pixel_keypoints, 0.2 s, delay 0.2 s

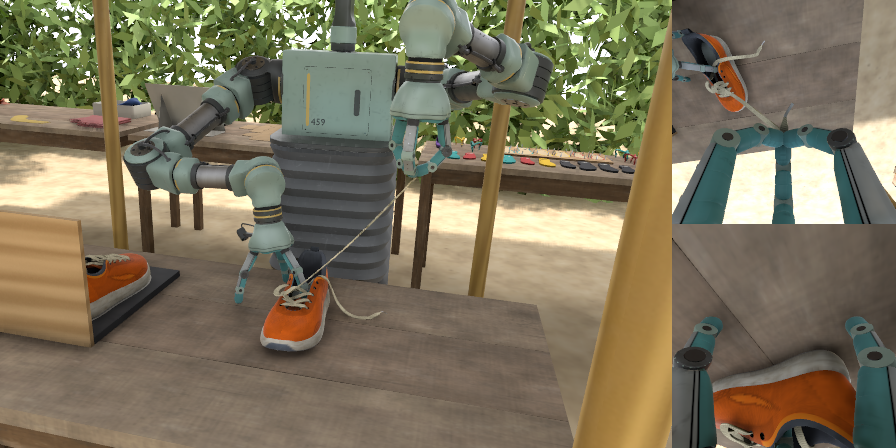R -126 139 1167, 9 97 21, 93 -16 33, 142, tips 0 -82 147, 71 41 147, -71 41 147. L 129 -81 897, -5 95 32, 99 0 13, 0, tips 0 6 134, 6 -4 135, -6 -4 135. Base. Camera 535, 5 -95 -32

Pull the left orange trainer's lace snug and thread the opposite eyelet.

R434516500402608501476587501t500499500i500500500m505495503 L588308495t500490493i488507490m512508489 B500500500
